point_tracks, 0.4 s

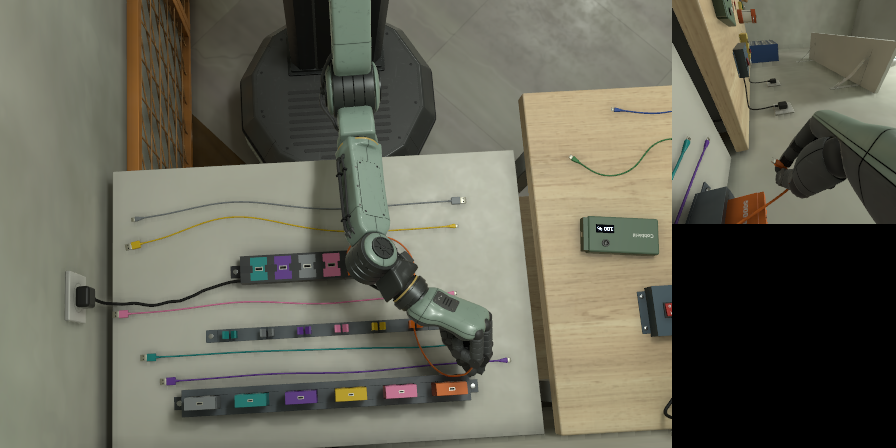R 238 243 1266, 28 89 37, 87 -7 -48, 0, tips 16 50 148, 23 62 150, 8 54 76, -14 52 67. Base. Camera 2269, 0 -20 -98
0: (458.8, 305.6, 1.222)
1: (468.2, 365.0, 1.271)
2: (479.5, 365.2, 1.261)
3: (0.016, 0.050, 0.148)
4: (0.023, 0.062, 0.150)
5: (0.008, 0.054, 0.076)
6: (-0.014, 0.052, 0.067)
base: (0.000, 0.000, 0.000)

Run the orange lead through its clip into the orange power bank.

0: (477.2, 297.6, 1.212)
1: (482.4, 344.8, 1.289)
2: (493.1, 347.7, 1.277)
3: (0.021, 0.063, 0.144)
4: (0.025, 0.050, 0.144)
